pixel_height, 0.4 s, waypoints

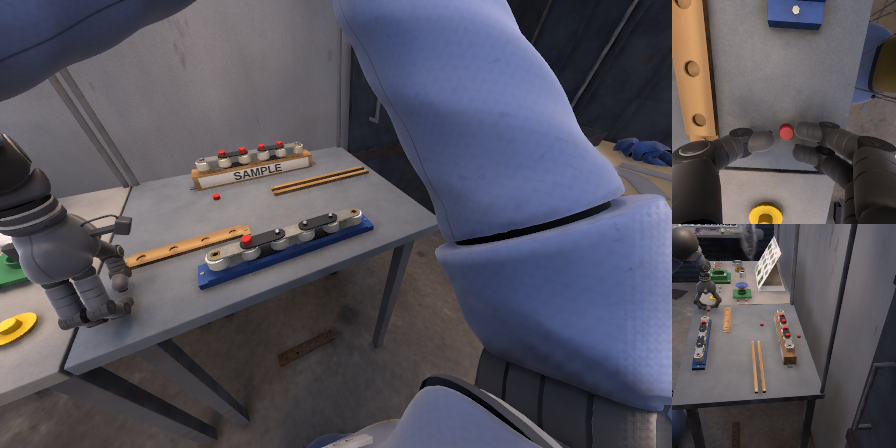R -392 364 227, 0 100 0, 45 0 -90, 22, tips 0 -23 158, 15 22 161, -15 21 160. Base. Camera 384, 0 64 77, 100 0 0

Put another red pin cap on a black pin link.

R125303002500500501501t500500500i500499500m500500500 B500500500
